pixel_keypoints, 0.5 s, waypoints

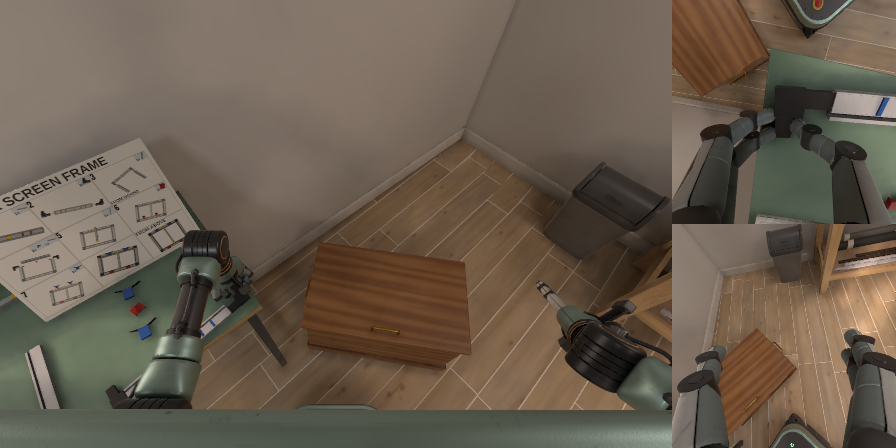R 485 185 656, 46 0 89, 63 71 -33, 126, tips 0 -75 146, 12 74 147, -12 74 147. L -262 168 833, -2 52 85, -67 63 -40, 15, tips 0 15 144, 12 -17 146, -12 -16 146. Base. Head 0 56. Camera 801, 0 -56 -83

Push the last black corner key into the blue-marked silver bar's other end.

R746657501704591501765675501t500500500i500500500m500500500 L388562506393601497407585503t500503500i500496500m500497500 B500500500
